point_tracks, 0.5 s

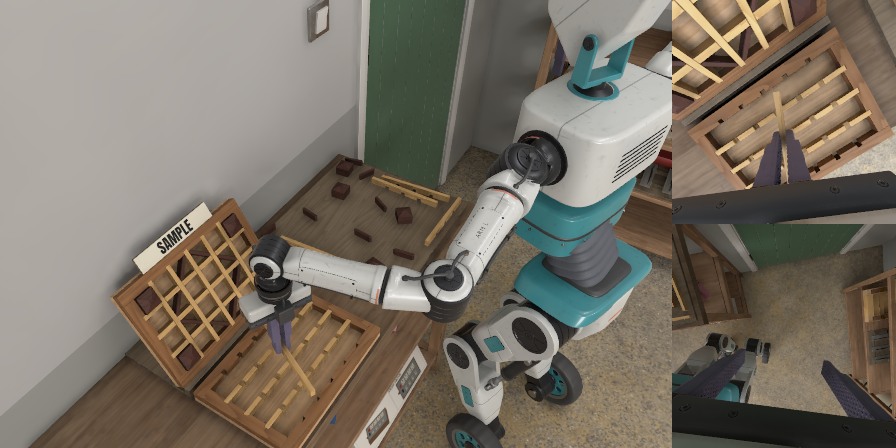R 634 -433 1568, 0 73 68, 78 -43 46, 128. L -111 244 1189, 1 72 69, 85 -37 38, 9. Base. Camera 1070, 0 -73 -68
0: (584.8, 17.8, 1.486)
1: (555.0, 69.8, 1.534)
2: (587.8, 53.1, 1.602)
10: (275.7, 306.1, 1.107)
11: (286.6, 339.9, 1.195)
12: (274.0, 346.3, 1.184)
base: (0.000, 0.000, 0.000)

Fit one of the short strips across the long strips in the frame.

0: (584.8, 17.8, 1.486)
1: (555.1, 69.9, 1.534)
2: (587.8, 53.1, 1.602)
10: (249.1, 333.5, 1.072)
11: (258.6, 366.7, 1.160)
12: (251.6, 373.8, 1.148)
